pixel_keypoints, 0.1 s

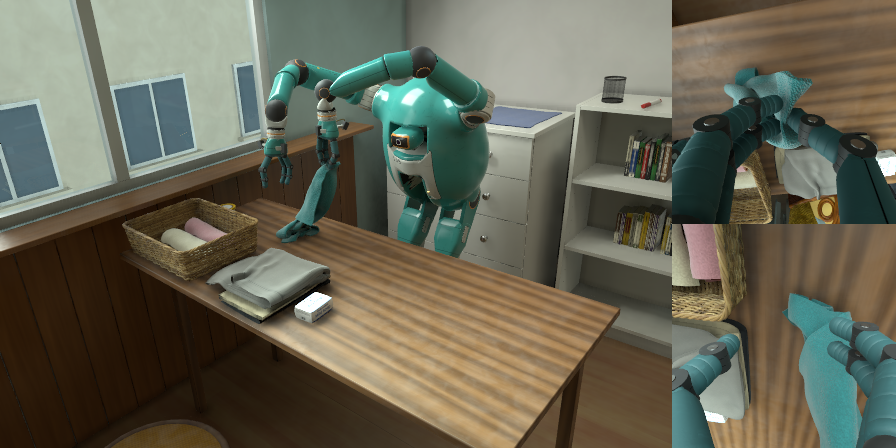R -204 -143 1830, -5 96 28, 61 -19 77, 77, tips 0 -47 145, 12 46 147, -12 46 147. L -23 -196 1781, 3 92 39, 57 30 -76, 2, tips 0 10 146, 12 -9 147, -12 -9 147. Base. Camera 1557, -6 -91 -40

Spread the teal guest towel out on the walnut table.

R439382500428438498449433502t500500500i500500500m500500500 L492337490493393490490392486t500485494i500512495m500511495 B500500500
